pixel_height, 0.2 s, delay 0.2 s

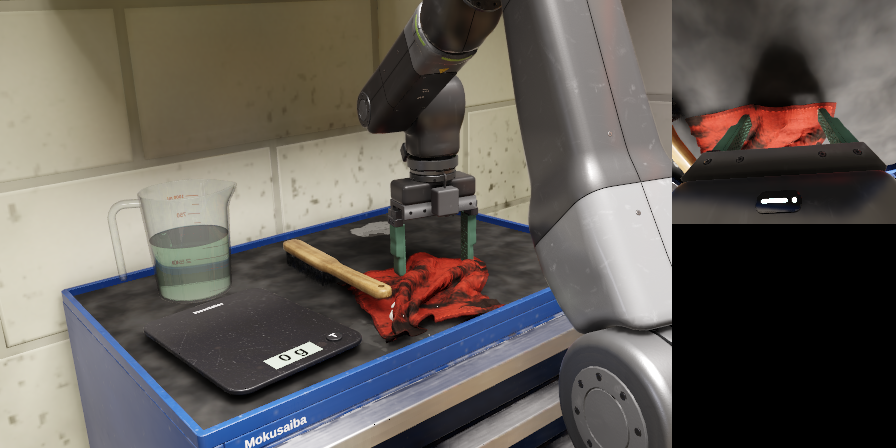R 122 329 903, 0 100 0, 94 0 34, 97. Camera 343, -2 28 96, 100 6 0

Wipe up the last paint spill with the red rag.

R439248011500500500499
